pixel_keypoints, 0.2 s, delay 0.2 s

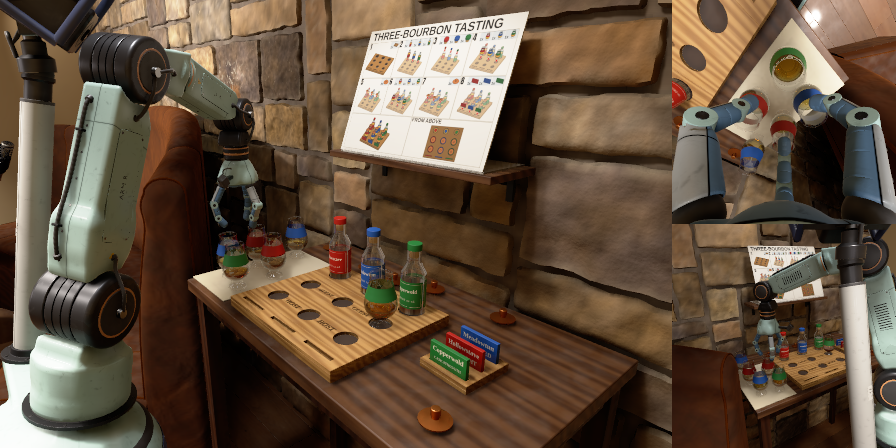R -232 -11 1136, 1 95 30, -78 -18 60, 65, tips 0 -41 147, 35 20 147, -35 21 146. Base. Camera 486, -1 -96 -29

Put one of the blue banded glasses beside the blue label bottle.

R388429537405502541377495530t500500500i501500500m500500500
